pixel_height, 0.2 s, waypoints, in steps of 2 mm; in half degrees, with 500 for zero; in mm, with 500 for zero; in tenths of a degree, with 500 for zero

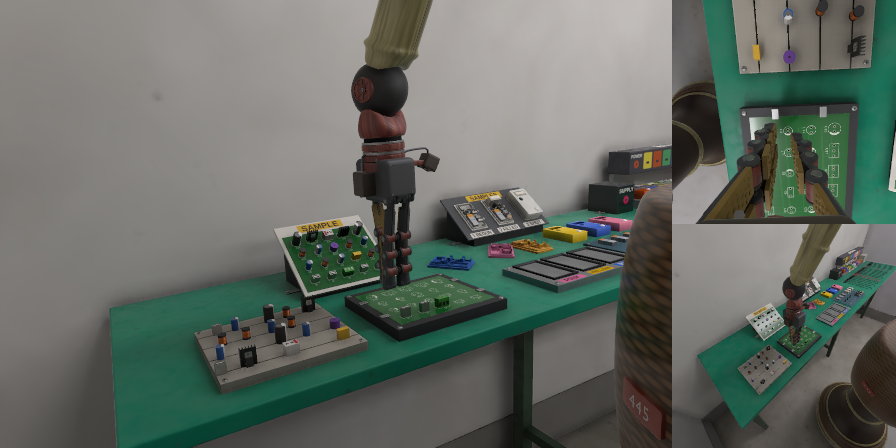R 70 228 704, 1 100 0, -44 0 90, 16. Base. Camera 1111, -1 20 98, 100 7 0

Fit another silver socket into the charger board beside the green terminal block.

R328278442500500501500 B500500500
